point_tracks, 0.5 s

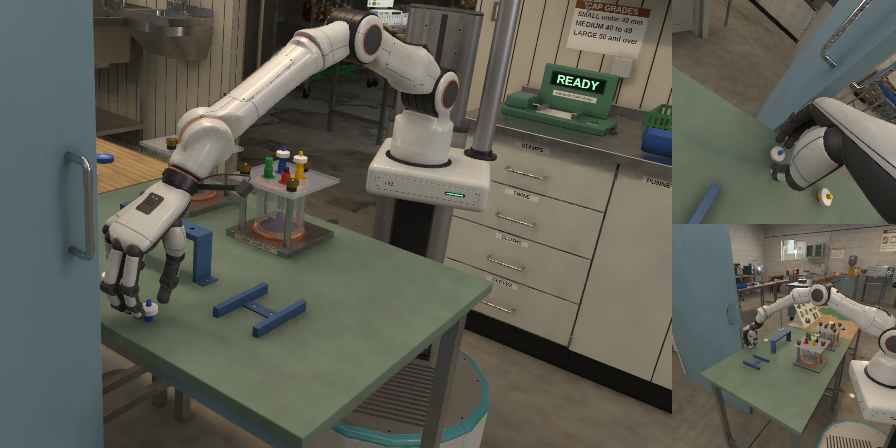R -315 127 1133, -12 92 38, -60 24 -77, 40, tips 21 36 177, 34 97 178, 9 97 178, -14 57 94, -30 56 84. Base. Camera 611, 11 -92 -37
0: (148.6, 233.5, 1.087)
1: (161.9, 292.7, 1.156)
2: (133.2, 304.4, 1.110)
3: (0.021, 0.036, 0.177)
4: (0.034, 0.097, 0.178)
5: (0.009, 0.097, 0.178)
6: (-0.014, 0.057, 0.094)
7: (-0.030, 0.056, 0.084)
base: (0.000, 0.000, 0.000)

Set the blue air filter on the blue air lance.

0: (148.5, 237.2, 1.090)
1: (161.2, 296.3, 1.158)
2: (133.7, 307.6, 1.114)
3: (0.021, 0.039, 0.177)
4: (0.034, 0.094, 0.178)
5: (0.009, 0.095, 0.178)
7: (-0.030, 0.056, 0.085)
